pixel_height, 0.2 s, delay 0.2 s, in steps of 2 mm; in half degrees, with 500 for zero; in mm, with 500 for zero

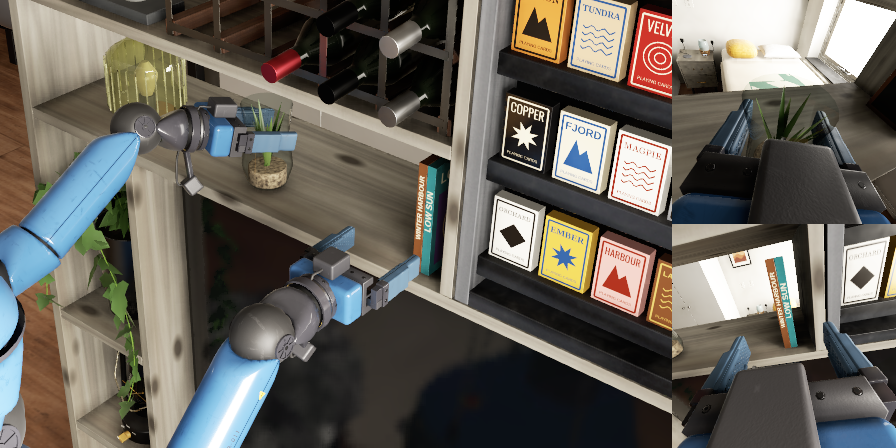R 69 800 1198, 63 0 78, 78 0 -63, 94. L -77 794 1527, 88 21 43, 44 0 -90, 75. Camera 2144, 1 53 85, 100 -2 0

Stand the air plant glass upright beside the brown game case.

R377252672 L275117685500500500494
